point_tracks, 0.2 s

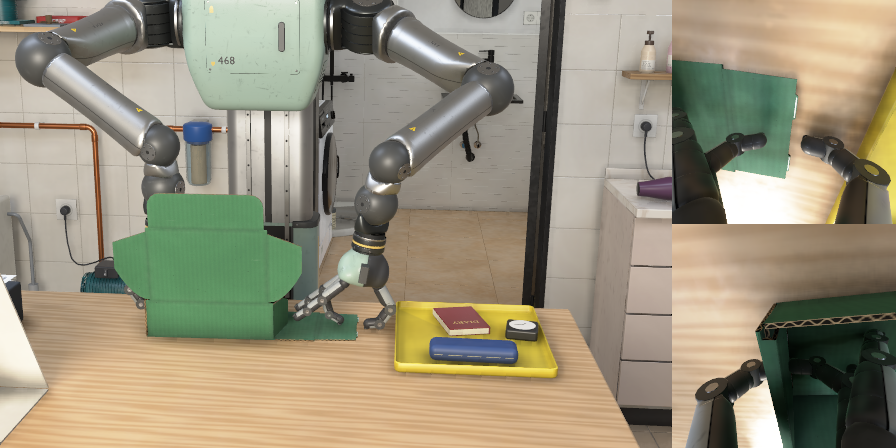R -326 163 1661, -7 98 18, 100 8 -5, 4, tips 0 -11 128, 23 91 138, 0 11 130, -23 81 144. L 31 185 1641, -17 95 26, 98 18 0, 35, tips 0 27 128, 23 -102 130, 0 -26 130, -23 -101 130. Base. Camera 595, 1 -97 -25
0: (159.9, 247.9, 1.639)
1: (151.0, 310.9, 1.662)
2: (164.0, 312.1, 1.661)
3: (0.000, -0.011, 0.128)
4: (0.023, 0.091, 0.138)
5: (0.000, 0.011, 0.130)
6: (-0.023, 0.081, 0.144)
10: (363.7, 263.1, 1.610)
11: (366.8, 327.7, 1.641)
12: (337.2, 322.5, 1.641)
13: (0.000, 0.027, 0.128)
14: (0.023, -0.102, 0.130)
15: (0.000, -0.026, 0.130)
16: (-0.023, -0.101, 0.130)
base: (0.000, 0.000, 0.000)

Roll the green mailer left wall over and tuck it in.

0: (165.5, 257.1, 1.645)
1: (152.4, 317.9, 1.673)
2: (163.1, 319.7, 1.673)
3: (0.000, 0.001, 0.120)
4: (0.023, 0.089, 0.140)
5: (0.000, -0.010, 0.115)
6: (-0.023, 0.079, 0.145)
10: (362.1, 264.3, 1.610)
11: (365.1, 329.0, 1.641)
12: (335.2, 323.5, 1.642)
13: (0.000, 0.027, 0.129)
14: (0.023, -0.102, 0.129)
15: (0.000, -0.025, 0.130)
16: (-0.023, -0.103, 0.129)
